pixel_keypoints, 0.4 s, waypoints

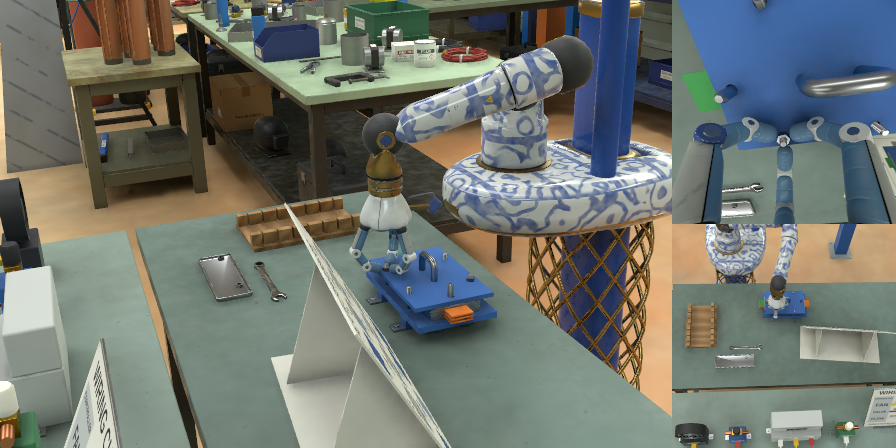R 91 83 1504, 4 93 37, -33 36 -87, 18, tips 0 -18 133, 15 7 133, -14 9 133. Base. Camera 703, -5 -93 -37

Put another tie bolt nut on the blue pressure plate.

R549460496553547498547562494t500500500i500501500m499499500 B500500500
